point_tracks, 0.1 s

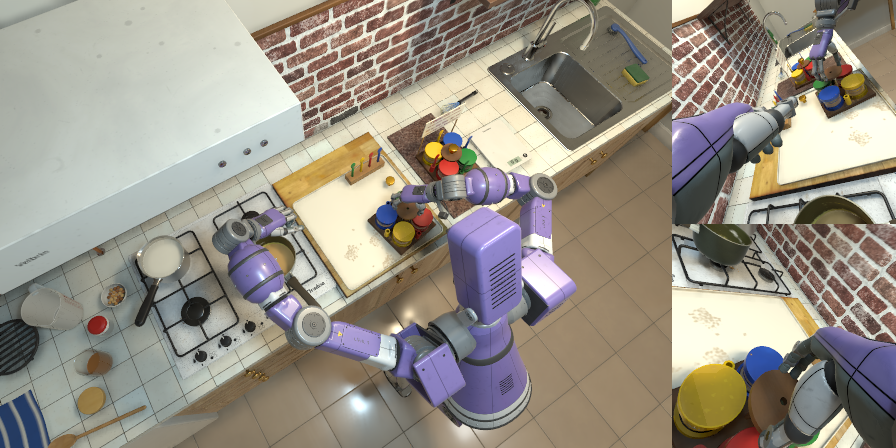R 245 -52 1401, -1 39 92, -94 -32 12, 69, tips 15 4 125, 24 86 125, 6 88 125, -10 43 56. L -164 30 1197, 8 35 94, -64 74 -22, 0, tips 65 -95 80, 23 -80 105, 5 -84 111, -13 -79 106. Base. Camera 1411, 1 -40 -92
0: (412.9, 191.7, 1.291)
1: (418.8, 211.9, 1.396)
2: (394.0, 203.7, 1.407)
3: (0.015, 0.004, 0.125)
4: (0.024, 0.086, 0.125)
5: (0.006, 0.088, 0.125)
6: (-0.010, 0.043, 0.056)
10: (269.9, 218.7, 1.085)
11: (276.8, 235.8, 1.195)
12: (281.4, 230.7, 1.199)
13: (0.065, -0.095, 0.080)
14: (0.023, -0.080, 0.105)
15: (0.005, -0.084, 0.111)
16: (-0.013, -0.079, 0.106)
base: (0.000, 0.000, 0.000)

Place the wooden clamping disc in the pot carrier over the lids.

0: (412.8, 192.1, 1.293)
1: (416.7, 211.7, 1.399)
2: (396.1, 204.9, 1.408)
3: (0.016, 0.019, 0.125)
4: (0.023, 0.078, 0.125)
5: (0.006, 0.081, 0.124)
6: (-0.010, 0.042, 0.056)
10: (269.8, 218.8, 1.085)
11: (276.7, 235.9, 1.195)
12: (281.3, 230.8, 1.199)
14: (0.023, -0.081, 0.105)
15: (0.005, -0.085, 0.111)
16: (-0.014, -0.078, 0.106)
